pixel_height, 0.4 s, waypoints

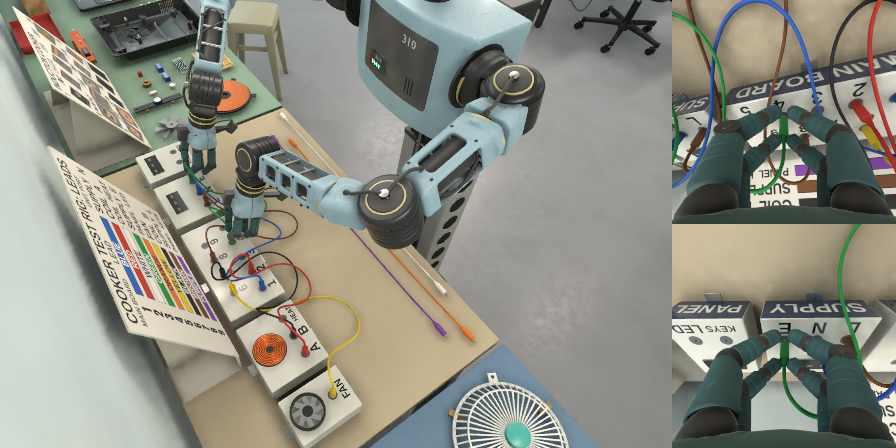R -316 823 784, -26 95 -18, 57 0 -83, 6, tips 18 -10 131, 19 12 131, -19 11 131, -19 -10 131. L -188 823 597, -29 95 -11, 34 0 -94, 4, tips 18 11 131, 19 -10 131, -19 -11 131, -19 11 131. Base. Camera 912, 3 80 60, 100 -4 0

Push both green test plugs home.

R195167089500500500495t500508500i500494500m500499500r500501500 L237229089500500500496t500497500i500504500m500503499r500497499 B500500500
